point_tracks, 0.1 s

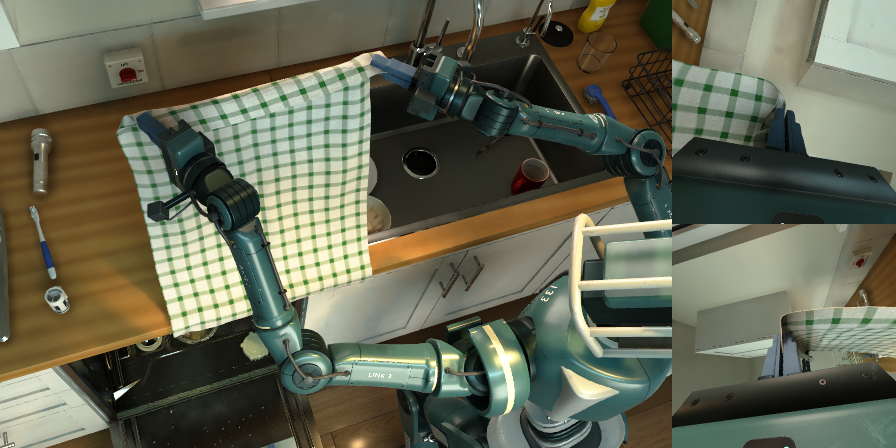R 70 -266 1086, -91 -40 7, -14 46 88, 2. L -295 -157 1017, -70 -62 35, 5 -53 -84, 2. Camera 2241, 9 -48 -87
0: (443.8, 91.5, 1.078)
1: (378.5, 58.8, 1.076)
2: (376.0, 67.7, 1.096)
10: (194.3, 167.7, 0.975)
11: (144.5, 117.8, 1.008)
12: (147.3, 127.2, 1.026)

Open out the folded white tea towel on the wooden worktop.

0: (435.4, 86.6, 1.100)
1: (372.1, 53.6, 1.102)
2: (369.9, 61.6, 1.119)
10: (190.9, 158.2, 0.997)
11: (142.1, 111.0, 1.032)
12: (144.8, 119.5, 1.049)
